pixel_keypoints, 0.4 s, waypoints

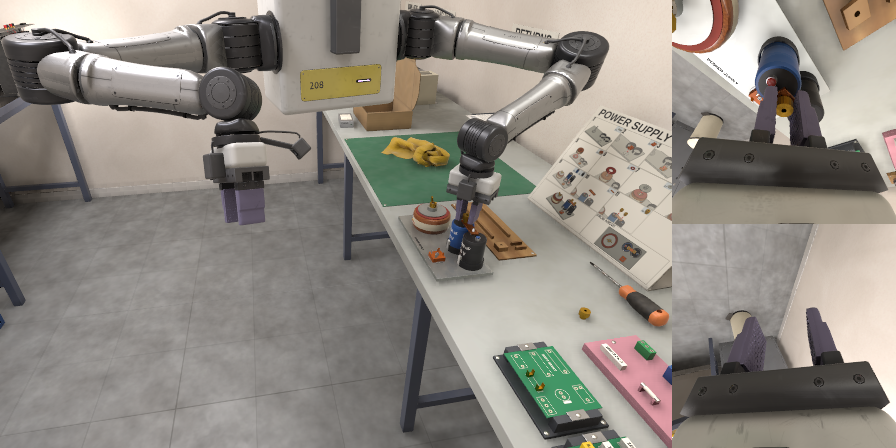R -139 -14 638, 7 99 13, 56 7 -82, 46. L 292 -21 937, -1 85 52, 80 32 -51, 18. Base. Camera 1429, 0 -85 -52

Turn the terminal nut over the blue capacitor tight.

R399364500 L639410500642490495619479504 B500500500
